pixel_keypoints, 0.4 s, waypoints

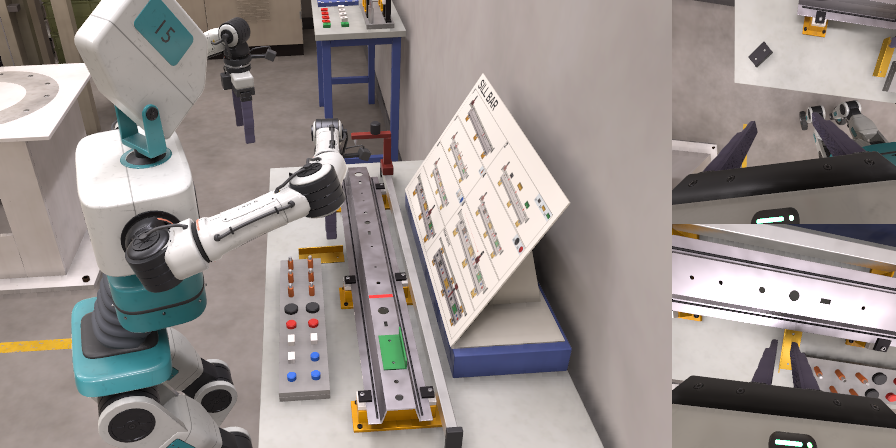R -12 15 1645, 3 84 55, 8 54 -84, 24. L -239 -249 1796, 3 84 55, 33 51 -80, 102. Base. Camera 982, -3 -84 -55

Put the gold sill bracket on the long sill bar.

R497449503497504503499519503 B500500500
